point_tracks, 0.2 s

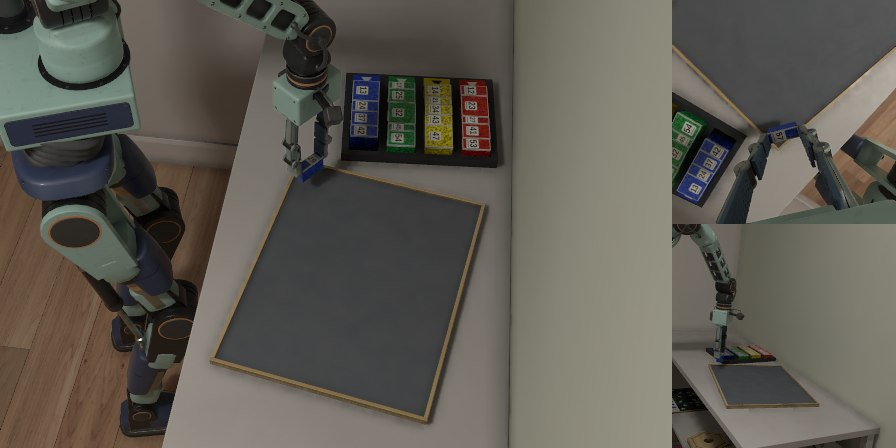R -48 -116 1615, -2 62 79, -70 55 -45, 49. Base. Camera 1288, 2 -62 -79
0: (306.3, 103.4, 1.520)
1: (321.3, 143.7, 1.630)
2: (292.0, 165.1, 1.599)
base: (0.000, 0.000, 0.000)

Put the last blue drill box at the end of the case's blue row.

0: (313.7, 94.7, 1.518)
1: (323.2, 134.3, 1.630)
2: (304.1, 158.2, 1.595)
